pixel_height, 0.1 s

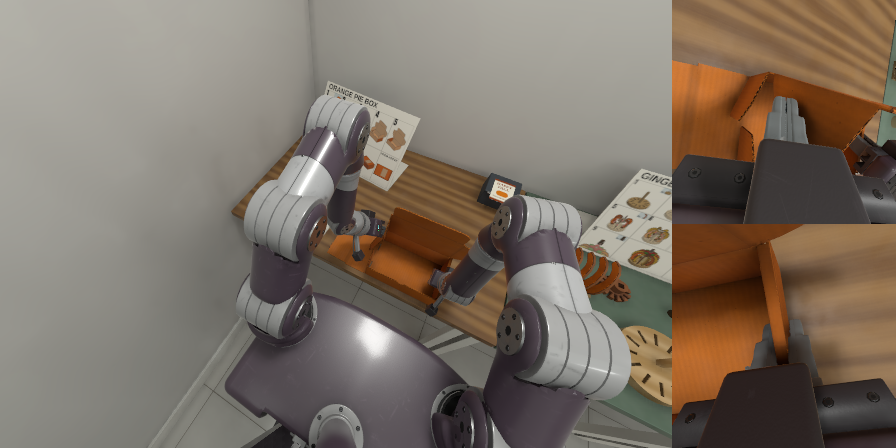R 341 797 289, 22 88 41, 88 1 -48, 13. L 142 699 420, 60 74 30, 78 -45 -44, 0. Base. Camera 836, 0 84 54, 100 0 0

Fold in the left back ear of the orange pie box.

R440279039500501500495 L386234135498501502505 B500500500
